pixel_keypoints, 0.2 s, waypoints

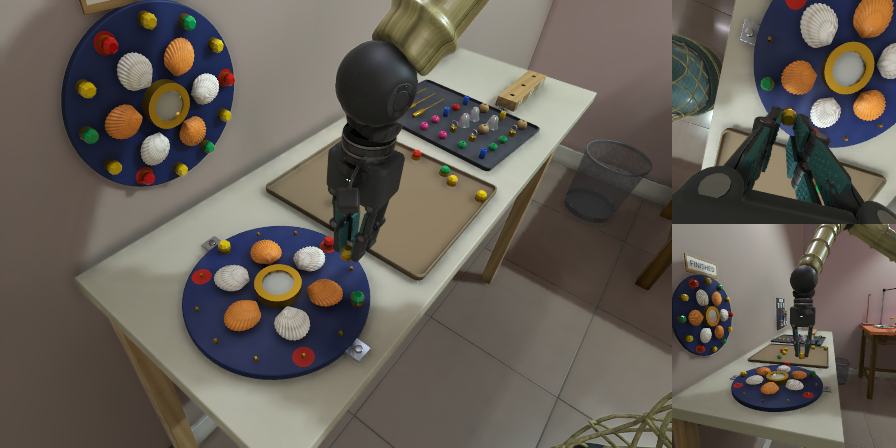R 28 19 623, -7 73 69, -82 -43 38, 18. Base. Camera 523, 6 -73 -69

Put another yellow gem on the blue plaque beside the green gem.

R530455431525564445513553435 B500500500
